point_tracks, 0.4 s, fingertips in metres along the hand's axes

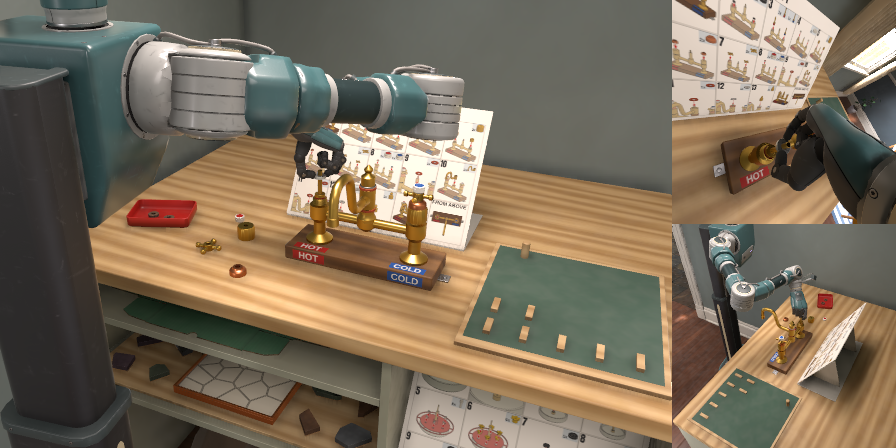R -30 -89 1268, -2 90 44, 93 -15 35, 9, tips 18 30 107, 18 62 108, 6 45 65, -10 42 57, -22 42 52. Base. Camera 1512, 2 -89 -45
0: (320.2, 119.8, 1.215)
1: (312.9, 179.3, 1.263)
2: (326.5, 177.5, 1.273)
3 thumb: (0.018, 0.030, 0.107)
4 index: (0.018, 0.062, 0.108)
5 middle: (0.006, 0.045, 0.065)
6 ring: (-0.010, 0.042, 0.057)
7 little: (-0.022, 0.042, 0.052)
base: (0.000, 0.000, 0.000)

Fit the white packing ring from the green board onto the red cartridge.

0: (320.4, 124.8, 1.219)
1: (315.2, 183.6, 1.269)
2: (324.6, 182.3, 1.276)
3 thumb: (0.018, 0.032, 0.105)
4 index: (0.019, 0.058, 0.107)
7 little: (-0.021, 0.041, 0.053)
